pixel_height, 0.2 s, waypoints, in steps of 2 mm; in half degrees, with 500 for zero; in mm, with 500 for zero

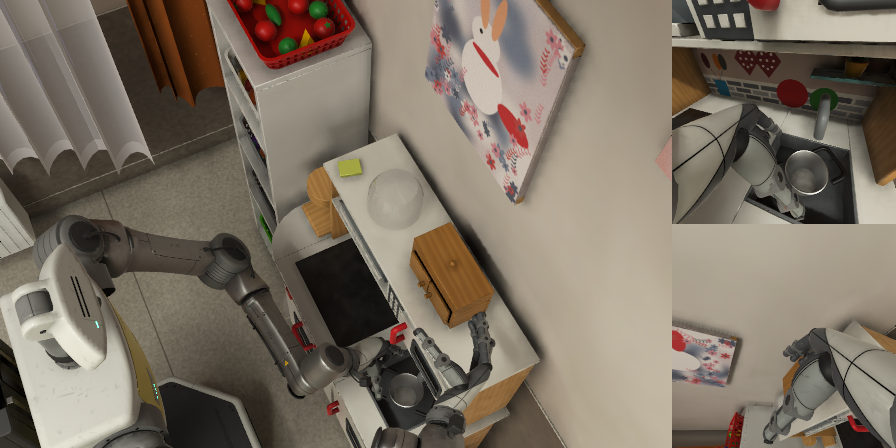R 182 1239 465, -30 -13 95, 88 36 32, 104, tips 9 -10 133, 25 112 135, 7 113 135, -11 113 131. L 108 1747 541, 45 85 -28, -47 -4 -88, 73, tips 9 10 133, 17 -111 135, 7 -47 81, -11 -43 72. Camera 2450, -1 88 47, 100 1 0

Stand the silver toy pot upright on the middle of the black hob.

R450326605500500500500 L395376350503485505501t500500500i500498500m500500500r500500501
